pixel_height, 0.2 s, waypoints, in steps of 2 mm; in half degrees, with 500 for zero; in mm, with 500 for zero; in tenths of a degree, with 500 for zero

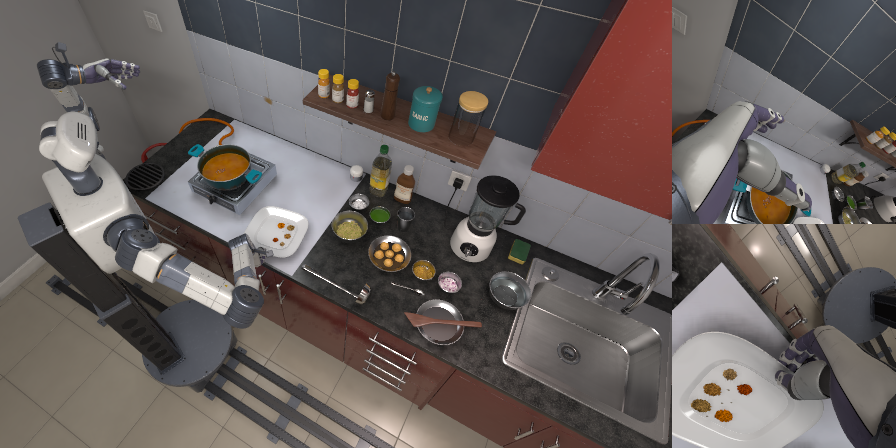R -282 1381 889, 24 52 82, -14 86 -50, 0, tips 15 48 122, 21 62 125, 4 63 124, -13 63 121, -27 63 109. L -708 808 1229, 92 38 -8, -7 -4 -100, 96, tips 15 12 123, 21 -106 124, 4 -106 125, -13 -107 122, -28 -104 102. Base. Camera 2275, 1 80 60, 100 -1 0

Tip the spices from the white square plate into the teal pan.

R257256447504500499500t501512494i500489496m500497499r500500500 L128076734 B500500500
